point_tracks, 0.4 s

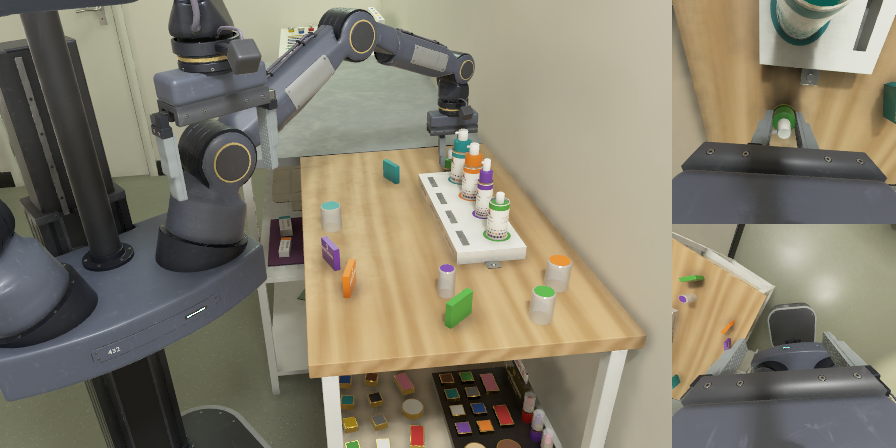R -126 -60 655, 5 88 48, -76 34 -55, 110. L 277 -155 1380, 6 88 48, -100 8 -3, 30. Base. Camera 564, -5 -88 -48
0: (209.0, 65.9, 0.598)
1: (272.0, 155.5, 0.691)
2: (173.4, 188.7, 0.620)
10: (451.5, 111.0, 1.322)
11: (439.3, 160.0, 1.379)
12: (459.6, 158.4, 1.380)
base: (0.000, 0.000, 0.000)

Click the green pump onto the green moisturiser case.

0: (208.4, 65.9, 0.597)
1: (271.7, 155.5, 0.690)
2: (173.0, 188.8, 0.619)
10: (454.5, 73.9, 1.271)
11: (448.1, 125.9, 1.327)
12: (456.4, 125.1, 1.329)
